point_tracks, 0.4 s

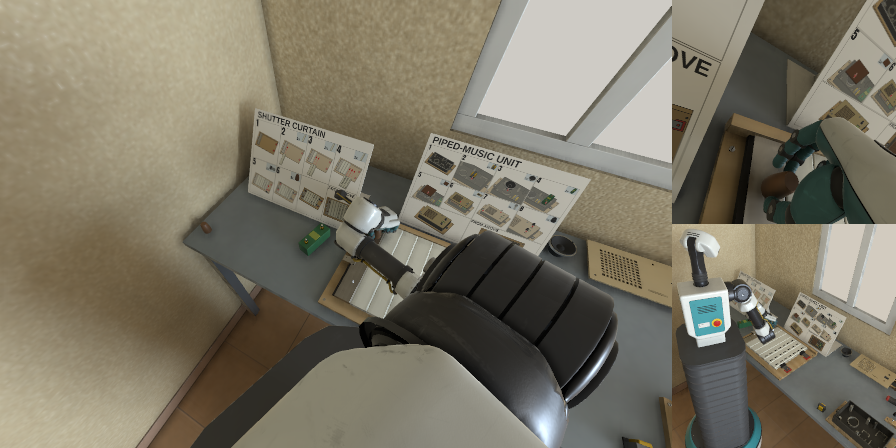R 133 24 862, 0 59 81, 73 -55 40, 29, tips 15 24 124, 24 69 125, 6 68 126, -10 41 62, -22 39 56. Base. Head -42 54. Camera 1542, 0 -58 -81
0: (381.7, 206.4, 0.765)
1: (371.4, 234.8, 0.853)
2: (381.8, 226.1, 0.872)
3: (0.015, 0.024, 0.124)
4: (0.024, 0.069, 0.125)
5: (0.006, 0.068, 0.126)
6: (-0.010, 0.041, 0.062)
7: (-0.022, 0.039, 0.056)
base: (0.000, 0.000, 0.000)
head: (-0.732, 0.944)

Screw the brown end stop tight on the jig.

0: (382.1, 206.9, 0.764)
1: (378.9, 237.1, 0.847)
2: (375.1, 224.6, 0.876)
3: (0.016, 0.024, 0.124)
6: (-0.010, 0.041, 0.064)
7: (-0.021, 0.040, 0.059)
